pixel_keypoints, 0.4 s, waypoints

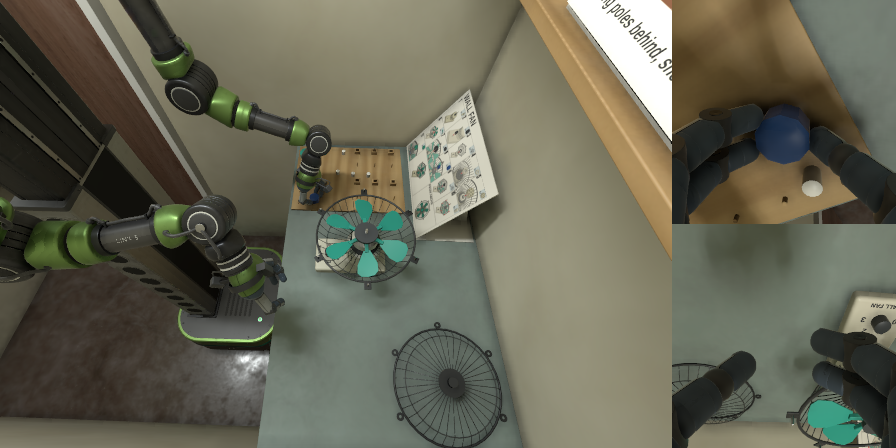R -129 147 671, 34 43 84, -18 -84 51, 34, tips 0 -26 146, 12 25 146, -12 25 147. L -77 -94 1040, 7 42 91, -63 73 -29, 28, tips 0 23 146, 12 -21 148, -12 -22 146. Base. Camera 877, 0 -51 -86

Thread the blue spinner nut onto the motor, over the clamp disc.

R411573499443612502441582497t500500500i500500500m500500500 L472428500474462502480453498t500490497i500509497m500504499 B500499500
